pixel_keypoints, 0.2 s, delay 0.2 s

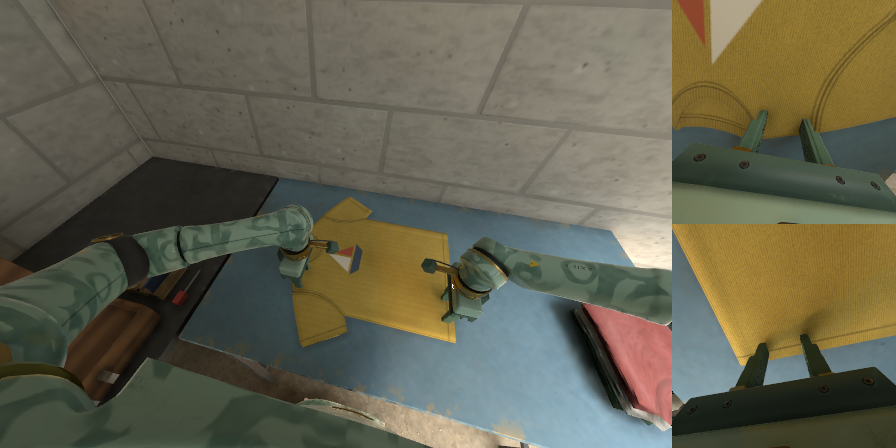R 273 206 579, -1 66 75, 25 -73 64, 45. L -93 139 640, 0 65 76, -23 74 -63, 45. Base. Camera 1410, 0 -65 -76

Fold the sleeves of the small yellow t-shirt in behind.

R629594513609646512607608511 L461540509462594508469562507 B500500500
